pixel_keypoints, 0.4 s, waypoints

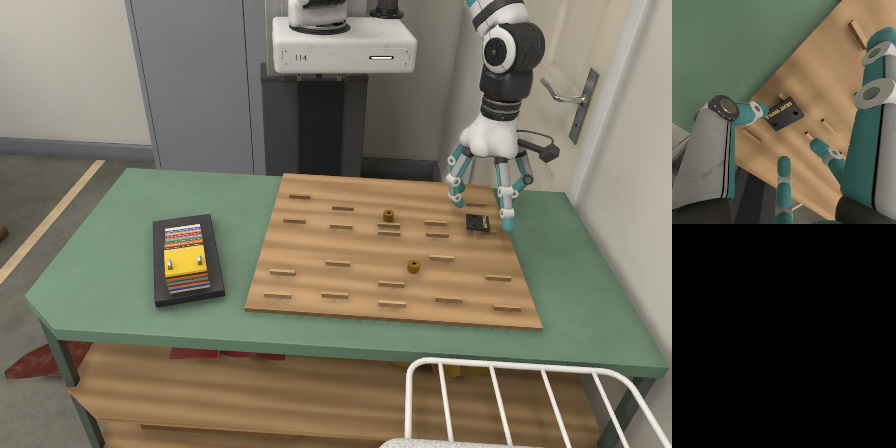R 255 -50 902, -3 83 55, -98 -14 16, 70, tips 0 -43 146, 113 -36 129, 25 35 146, -25 35 146, -109 -35 133. Base. Camera 540, 3 -82 -57

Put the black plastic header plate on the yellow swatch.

R651378536662478519619471517t500507500i499500500m496494500r504494500l496499496
